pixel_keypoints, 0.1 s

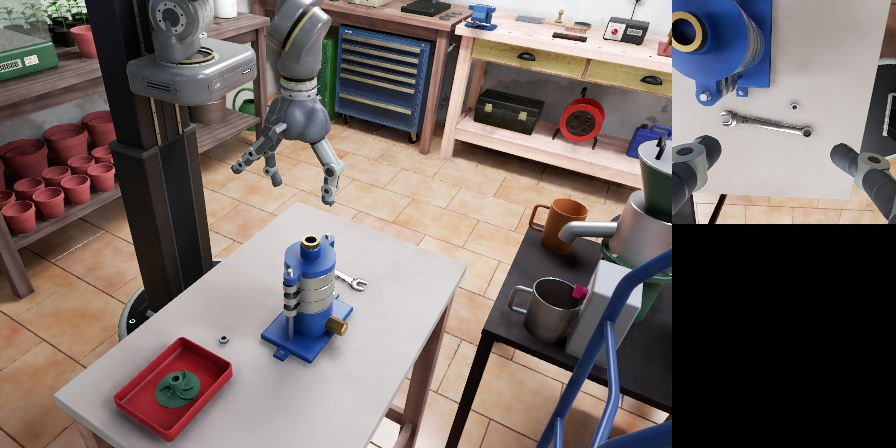R -70 -75 909, -5 82 58, -86 -32 39, 92, tips 0 -65 176, 30 122 160, 0 50 178, -30 124 157. Camera 713, 5 -82 -58

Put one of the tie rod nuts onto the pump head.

R460381547480475549441453539t500510500i500503497m500487487r500500500
